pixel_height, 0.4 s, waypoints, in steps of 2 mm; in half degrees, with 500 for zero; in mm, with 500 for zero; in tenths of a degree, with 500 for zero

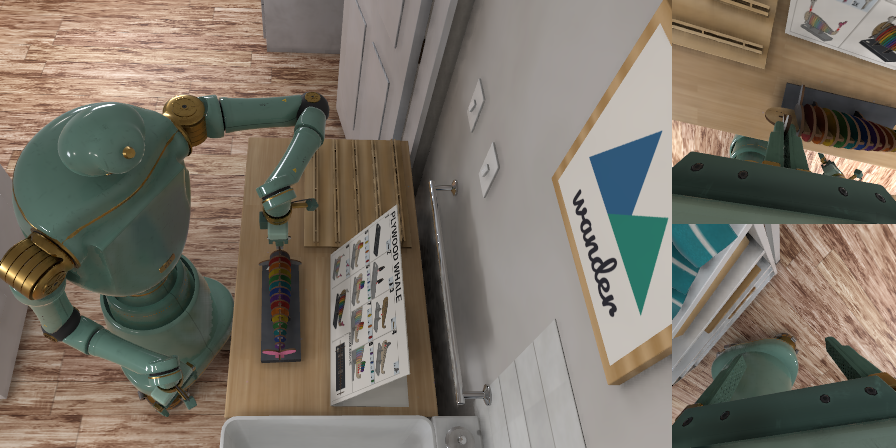R -349 1591 431, 0 100 0, -52 0 -86, 110. L -79 1257 738, 0 100 0, 5 0 -100, 4. Base. Camera 2200, 4 85 53, 100 -5 0

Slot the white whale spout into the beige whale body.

R178393305500500500500 L279239472500500501512 B500500499
